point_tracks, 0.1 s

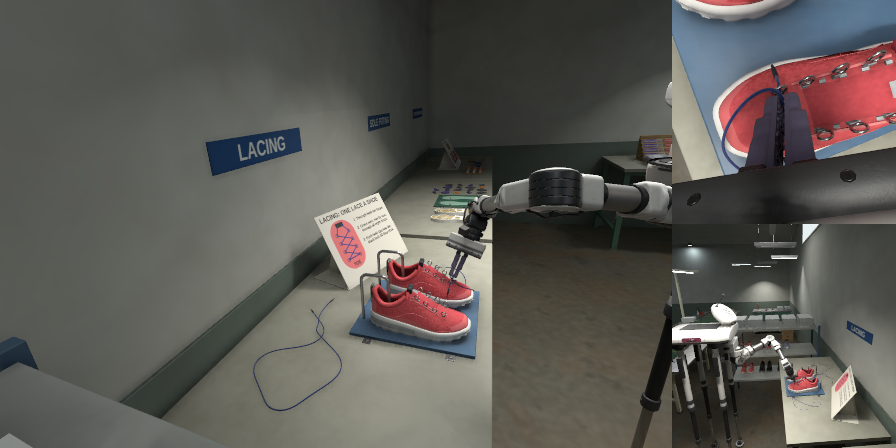R 378 158 1086, -39 92 3, -85 -37 38, 4. Base. Camera 639, -9 -94 -32
0: (467.7, 237.8, 1.082)
1: (456.4, 273.9, 1.081)
2: (449.2, 270.7, 1.090)
base: (0.000, 0.000, 0.000)

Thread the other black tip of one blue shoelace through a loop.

0: (467.3, 239.2, 1.086)
1: (454.7, 274.5, 1.087)
2: (448.7, 271.8, 1.095)
